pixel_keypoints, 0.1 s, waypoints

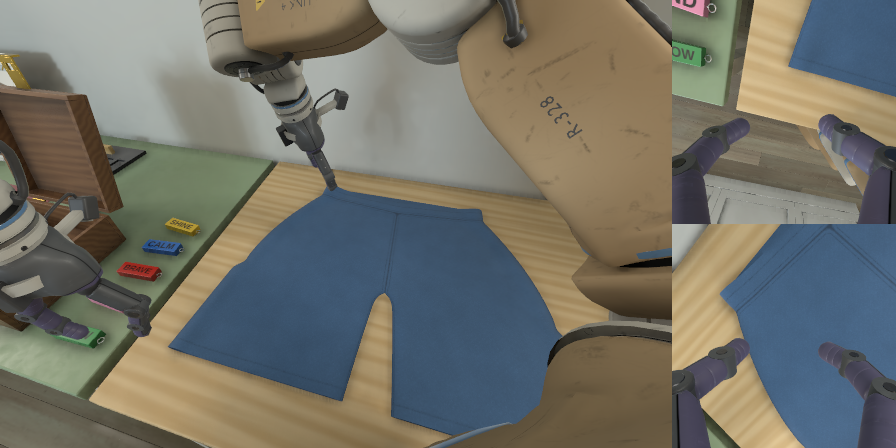R -26 -102 545, 24 49 84, 44 72 -54, 56, tips 0 -36 146, 0 36 147. L -270 124 325, 0 73 69, 100 -3 4, 56, tips 0 37 146, 0 -36 147. Base. Head -31 43. Camera 1245, 0 -73 -69

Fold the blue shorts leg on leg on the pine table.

R469360545479409535498438550t500500500i500500500 L220561552319652535255651544t500500500i500499500 B500500500 E502500
